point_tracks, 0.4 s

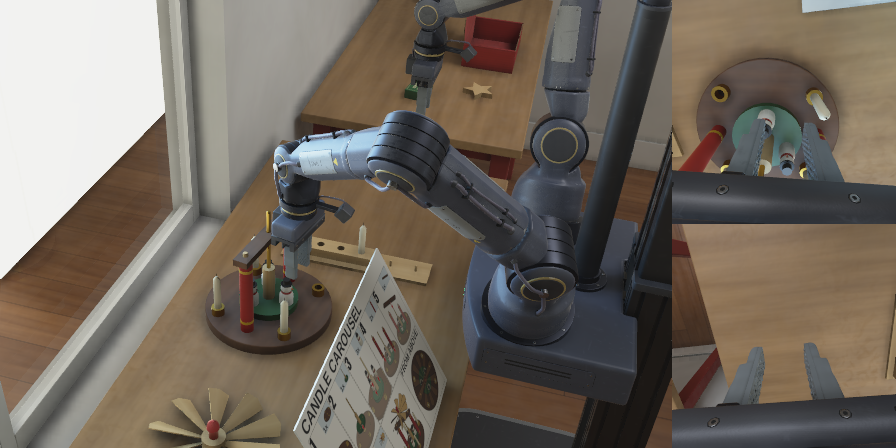R 194 -262 1891, -5 82 57, -29 54 -79, 36. L -70 76 1552, -4 82 57, -47 49 -73, 34. Base. Camera 1873, 4 -82 -57
0: (427.9, 55.1, 1.823)
1: (424.7, 100.1, 1.914)
2: (419.4, 110.8, 1.869)
10: (298.1, 210.2, 1.483)
11: (289.2, 272.3, 1.532)
12: (304.2, 256.8, 1.572)
base: (0.000, 0.000, 0.000)

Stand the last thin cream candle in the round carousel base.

0: (427.8, 55.1, 1.823)
1: (424.6, 100.1, 1.914)
2: (419.3, 110.8, 1.870)
10: (327.3, 186.6, 1.559)
11: (319.0, 246.9, 1.607)
12: (330.6, 232.1, 1.648)
